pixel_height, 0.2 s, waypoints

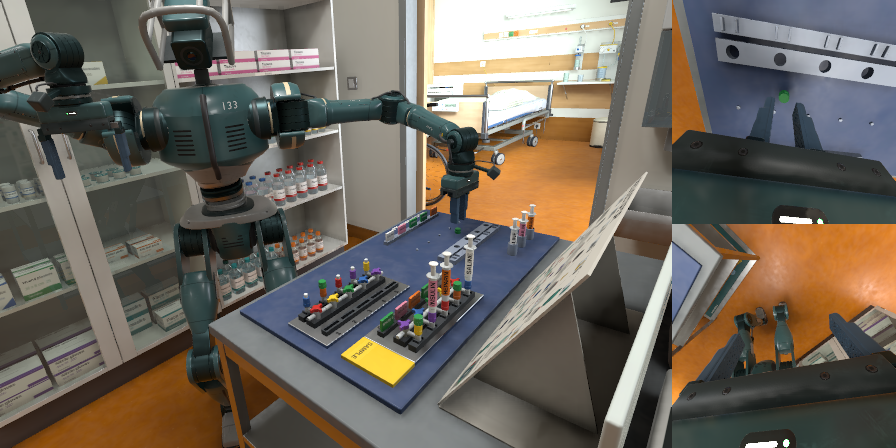R -483 153 754, 0 100 0, -97 0 -23, 110. L 305 406 1009, 0 100 0, -74 0 -67, 25. Base. Camera 465, -3 37 93, 100 7 0

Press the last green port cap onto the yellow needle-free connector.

R092168312 L457219052500500500500 B500500500
